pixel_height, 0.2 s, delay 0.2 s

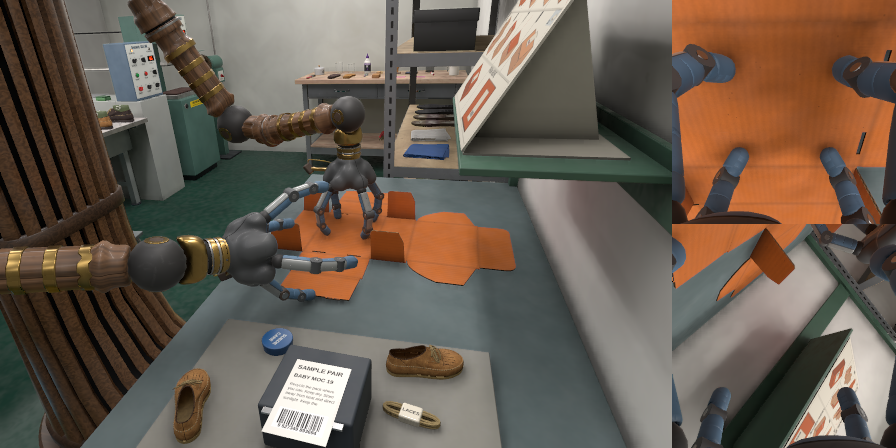R -54 373 695, 80 20 57, 15 -98 13, 195, tips 0 -113 176, 104 0 179, 0 105 179, -104 0 179. L 22 479 989, 0 100 0, -48 1 88, 119, tips 0 70 179, 70 1 178, 1 -69 179, -69 1 178. Base. Camera 500, -2 44 90, 100 4 0

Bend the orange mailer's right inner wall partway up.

R316223152503500500489t500510503i500500500m500500500r500500500 L349227005500500500504t500500500i498498502m498498501r498495502 B500500500
